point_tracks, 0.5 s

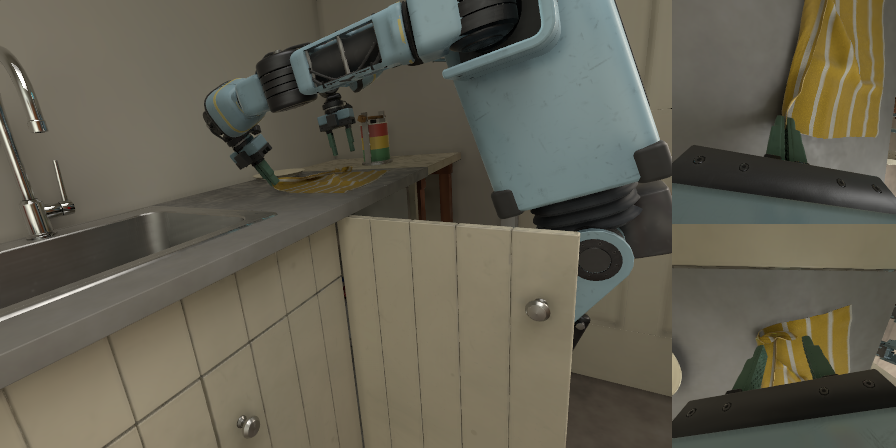R 25 -243 1150, 24 96 17, 90 -15 -42, 50. L -175 -121 975, 56 74 39, 71 -19 -68, 2. Base. Camera 1064, -12 -96 -26
0: (333.7, 112.1, 1.130)
1: (333.0, 151.4, 1.164)
2: (352.2, 146.4, 1.135)
10: (243.7, 144.2, 0.928)
11: (274.5, 178.5, 0.967)
12: (269.8, 180.7, 0.982)
base: (0.000, 0.000, 0.000)

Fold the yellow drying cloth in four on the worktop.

0: (337.0, 109.3, 1.131)
1: (334.5, 148.6, 1.168)
2: (354.2, 144.4, 1.142)
10: (243.8, 144.3, 0.928)
11: (274.7, 178.6, 0.967)
12: (269.7, 180.8, 0.982)
